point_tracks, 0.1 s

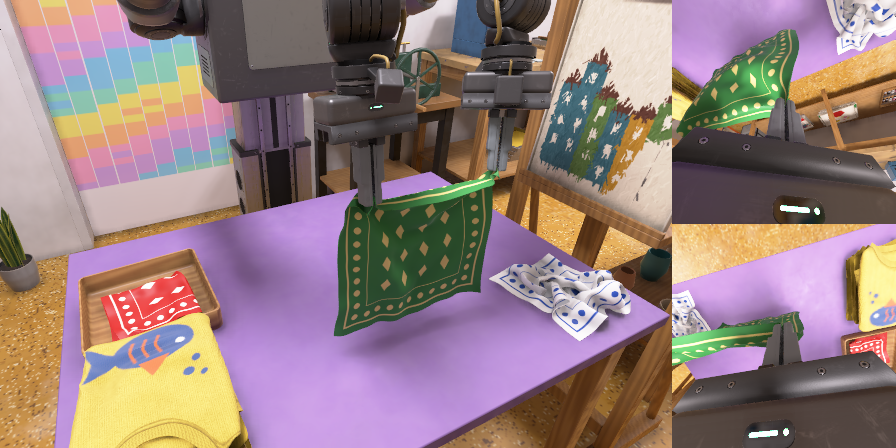R 42 -37 519, 8 92 38, -90 23 -38, 2. L 230 -88 601, -1 97 23, 97 7 -22, 2. Base. Camera 1335, 0 -85 -52
0: (363.6, 92.1, 0.473)
1: (376.7, 191.4, 0.523)
2: (361.1, 195.2, 0.515)
10: (505.2, 72.5, 0.573)
11: (504.3, 161.5, 0.599)
12: (487.9, 161.0, 0.604)
base: (0.000, 0.000, 0.000)

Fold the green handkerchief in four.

0: (359.6, 95.5, 0.483)
1: (371.2, 192.7, 0.534)
2: (357.4, 196.0, 0.526)
10: (500.0, 75.2, 0.584)
11: (498.1, 162.5, 0.610)
12: (483.7, 161.9, 0.615)
